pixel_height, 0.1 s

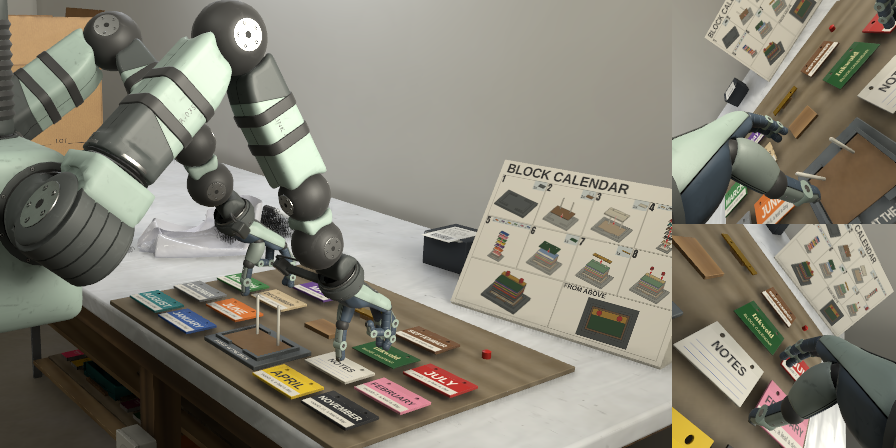R 56 497 1223, 1 100 0, 78 -1 62, 67, tips 13 0 104, 19 79 105, 5 79 105, -8 34 56. L -96 457 1381, 1 100 1, -79 1 -62, 70, tips 13 2 105, 20 -81 106, 5 -81 105, -8 -34 55. Base. Camera 566, 1 25 97, 100 -4 0

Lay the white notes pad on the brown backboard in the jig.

R346345059499501499501t500500500i500500500m500500500r500499500 L271275105500500500495t500495500i500502500m500502500r500500499 B500500500
